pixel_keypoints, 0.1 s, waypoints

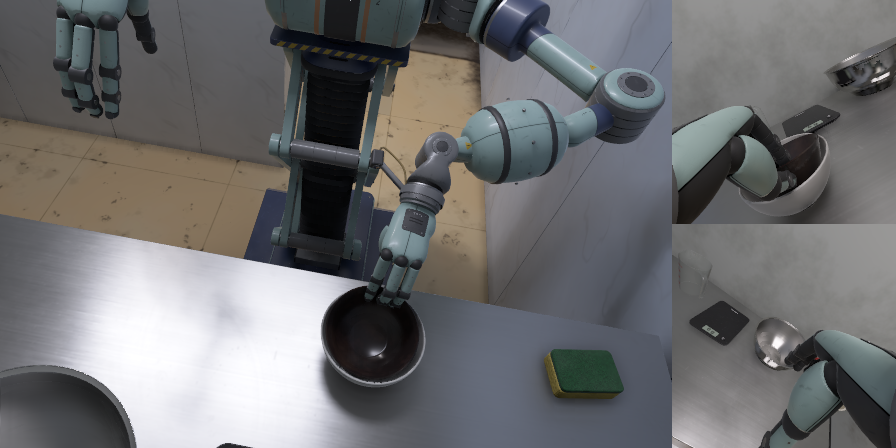R -226 -164 551, -9 62 78, -16 76 -62, 96, tips 15 -12 123, 21 106 124, 4 106 125, -13 107 122. L 57 99 738, -33 85 41, 13 -39 91, 0, tips 16 -39 124, 21 -53 126, 3 -51 124, -13 -55 122. Camera 714, 9 -62 -78

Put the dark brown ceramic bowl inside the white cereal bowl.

R263121499314230499270322499 L570496501538595500537606500t500499500i500501500m500501500r500501500
